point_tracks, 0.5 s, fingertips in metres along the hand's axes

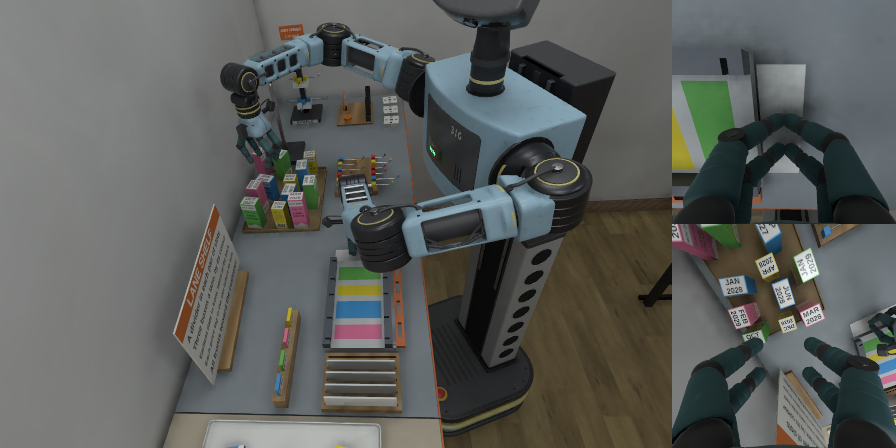R -198 -180 1077, 12 71 70, 86 27 -42, 41, tips 19 -29 131, 19 29 131, -19 29 131, -19 -29 131. L 68 72 1108, 12 71 69, 7 -70 71, 0, tips 19 6 131, 19 -6 131, -19 -5 131, -19 7 131. Base. Camera 1656, -12 -71 -70
0: (250.2, 117.0, 0.993)
1: (253.2, 154.3, 1.090)
2: (271.0, 158.9, 1.064)
3 thumb: (0.019, -0.029, 0.131)
4 index: (0.019, 0.029, 0.131)
5 middle: (-0.019, 0.029, 0.131)
6 ring: (-0.019, -0.029, 0.131)
10: (355.8, 217.8, 1.025)
11: (359.5, 246.1, 1.115)
12: (359.4, 251.5, 1.100)
13 thumb: (0.019, 0.006, 0.131)
14 index: (0.019, -0.006, 0.131)
15 middle: (-0.019, -0.005, 0.131)
16 ring: (-0.019, 0.007, 0.131)
base: (0.000, 0.000, 0.000)

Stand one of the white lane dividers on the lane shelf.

0: (250.3, 117.0, 0.994)
1: (253.2, 154.3, 1.090)
2: (271.1, 158.9, 1.064)
4 index: (0.019, 0.029, 0.132)
5 middle: (-0.019, 0.029, 0.132)
6 ring: (-0.019, -0.029, 0.132)
10: (356.1, 219.0, 1.028)
11: (359.7, 247.1, 1.118)
12: (359.6, 252.4, 1.104)
13 thumb: (0.019, 0.004, 0.129)
14 index: (0.019, -0.002, 0.128)
15 middle: (-0.019, -0.001, 0.129)
16 ring: (-0.019, 0.004, 0.129)
base: (0.000, 0.000, 0.001)
